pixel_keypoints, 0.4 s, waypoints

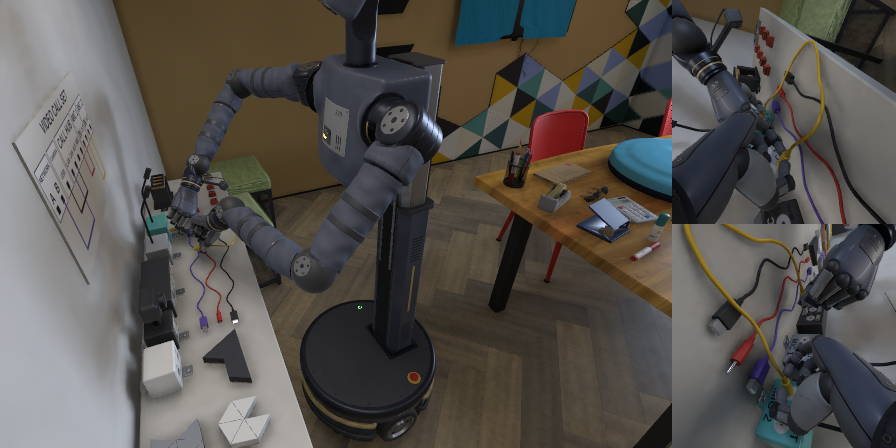R -499 22 1189, -56 79 26, 38 52 -77, 7, tips 19 30 106, 19 61 108, 7 45 63, -10 43 56, -22 42 51. L -396 73 1094, -53 80 28, 38 52 -76, 1, tips 17 -35 106, 18 -58 108, 6 -45 63, -10 -43 56, -22 -42 51. Base. Camera 710, -2 -82 -57

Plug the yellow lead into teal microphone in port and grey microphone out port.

R361461500344503505346512499t499501500i499502500m500499509r500498508l501498507 L382486499364538503363534496t501494497i501505497m500500500r500500500l501501501 B500500500
